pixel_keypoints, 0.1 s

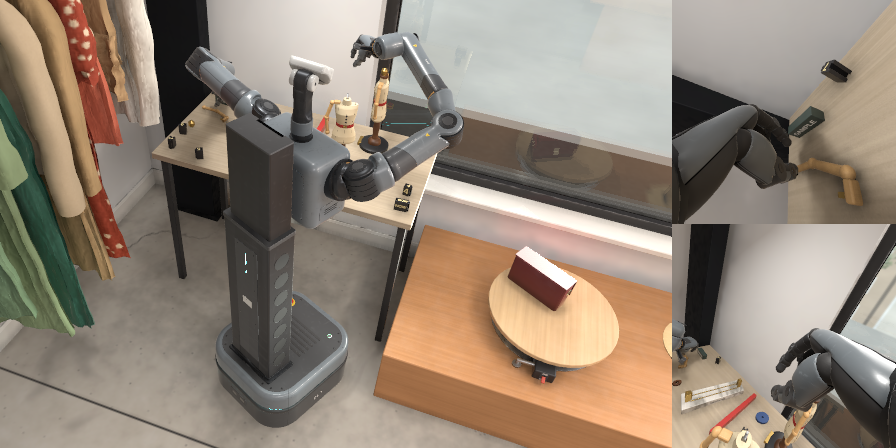R 69 -570 2028, -40 41 82, -2 -90 44, 9, tips 17 28 123, 25 64 125, 6 44 75, -13 41 66. L -505 -530 2508, -49 46 74, -5 84 -55, 14, tips 17 -25 124, 25 -68 125, 6 -44 75, -13 -40 67. Base. Camera 1428, 8 -73 -68

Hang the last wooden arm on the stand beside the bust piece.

R534218500t500500500i500500499m500500500r500500500 L391293505380322504381314505t500500500i500500500m500500500r500500500 B500500500
